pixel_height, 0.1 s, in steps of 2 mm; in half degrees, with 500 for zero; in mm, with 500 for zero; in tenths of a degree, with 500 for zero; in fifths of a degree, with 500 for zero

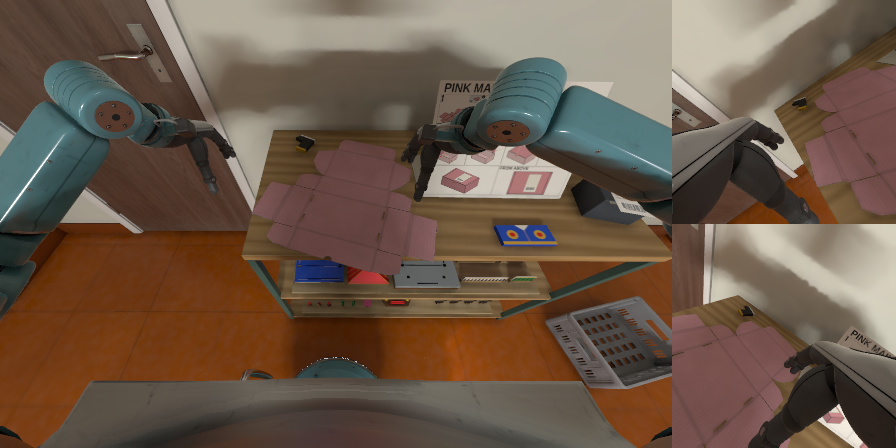R 157 338 348, -18 98 -6, 1 6 100, 96, tips 15 -12 123, 21 106 124, 4 106 125. L -247 350 378, 18 98 -7, 1 -7 -100, 96, tips 15 12 123, 21 -106 124, 4 -106 125. Base. Head 0 56. Camera 1300, 0 83 56, 100 0 0

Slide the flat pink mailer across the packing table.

R416186463498501507500 L243171459499500493500 B500500500 E500500
